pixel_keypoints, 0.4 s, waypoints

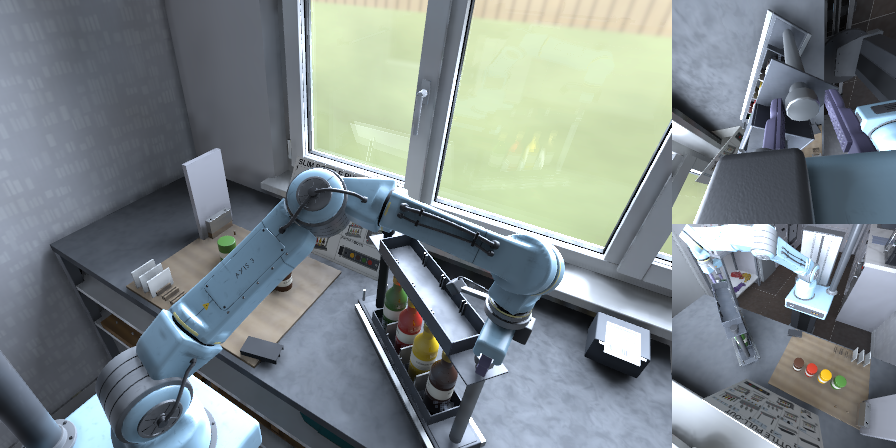R 267 217 688, -5 82 58, -56 45 -69, 41. Base. Camera 886, 1 -81 -58

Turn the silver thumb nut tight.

R659609508631664508652704500 B500500500
